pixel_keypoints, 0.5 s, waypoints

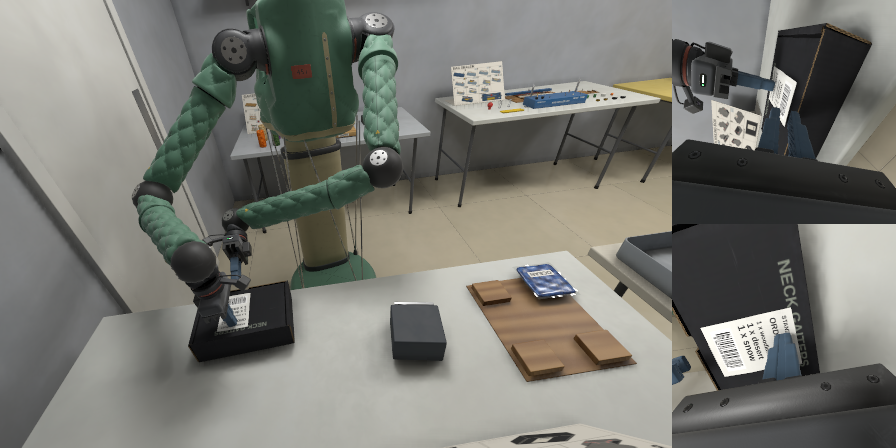R -265 246 766, 18 79 58, 17 56 -81, 0. L -289 159 870, 19 80 -57, 2 57 82, 12. Base. Camera 709, -8 -81 -58

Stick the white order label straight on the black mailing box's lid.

R376576532398608553395637505 L404543535405597537402591538 B500500500
